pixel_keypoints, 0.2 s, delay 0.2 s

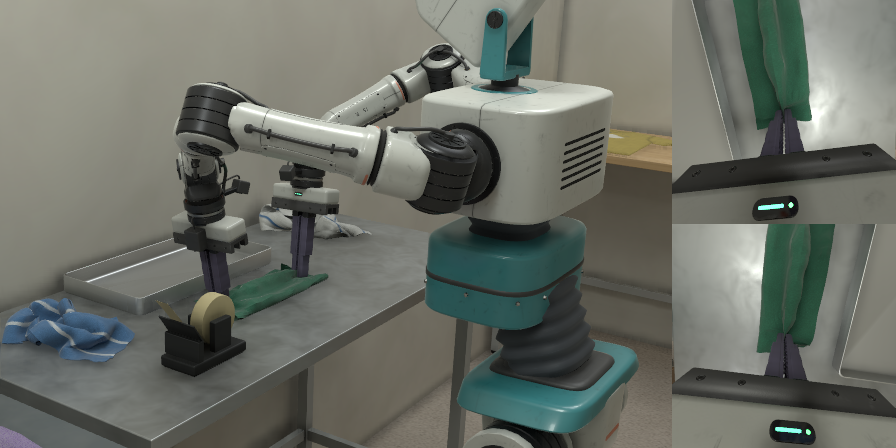R -71 91 1857, -8 99 12, -83 -13 54, 3. L -202 142 1670, 10 92 38, 83 13 -54, 4. Base. Camera 1446, 3 -96 -28

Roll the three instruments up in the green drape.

R473465494469557496462554494 L379512493394607495382602496 B500500500
